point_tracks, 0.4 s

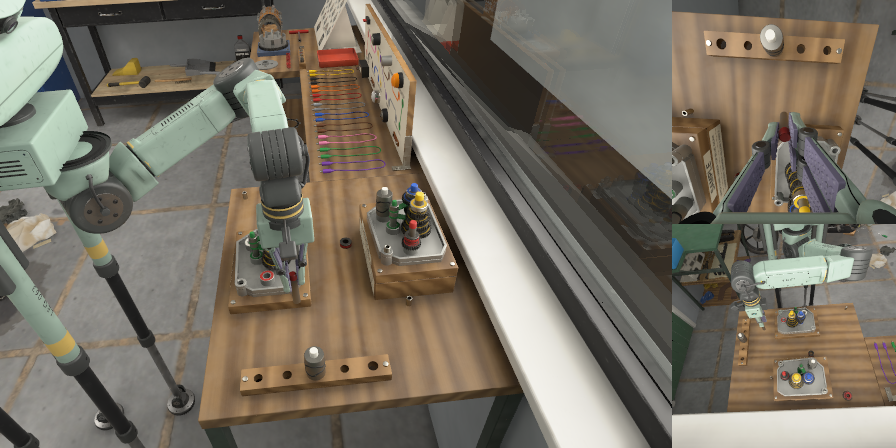R -75 91 774, 4 77 64, -99 13 -9, 12. Base. Camera 708, -3 -76 -65
0: (284.4, 222.2, 0.696)
1: (301.2, 273.5, 0.775)
2: (283.2, 275.9, 0.772)
base: (0.000, 0.000, 0.000)

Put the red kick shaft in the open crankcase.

0: (256.0, 197.9, 0.754)
1: (272.4, 247.7, 0.833)
2: (258.0, 249.8, 0.830)
